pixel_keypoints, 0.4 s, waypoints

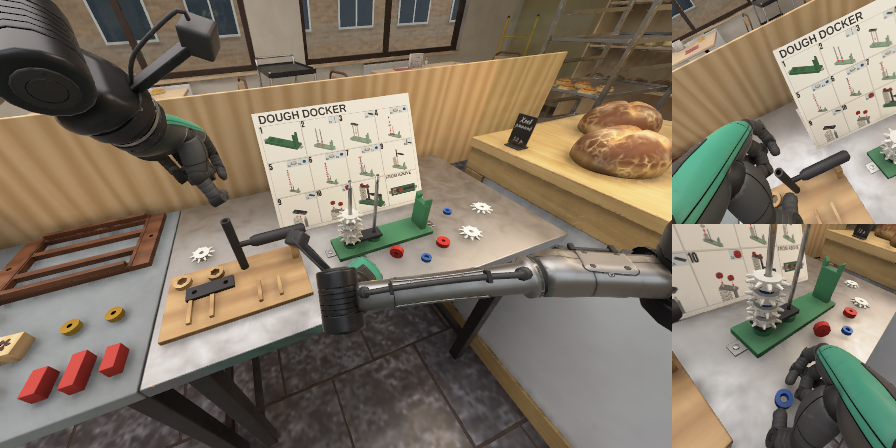R 18 130 501, -26 52 81, 71 -47 53, 18, tips 17 24 107, 17 70 108, 7 44 74, -10 40 66, -22 39 60. L -168 -52 371, 30 68 67, 35 58 -74, 30, tips 16 -16 107, 16 -78 107, 6 -43 74, -10 -40 66, -22 -39 59. Base. Head 10 24. Camera 419, -5 -77 -64

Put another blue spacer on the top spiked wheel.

R528558500503597507512587493t501507500i501493500m500500500r500500500l500500500 L331333500391461495390436504t500500500i500500500m500500500r500500500l500500500 B500500500 E499500
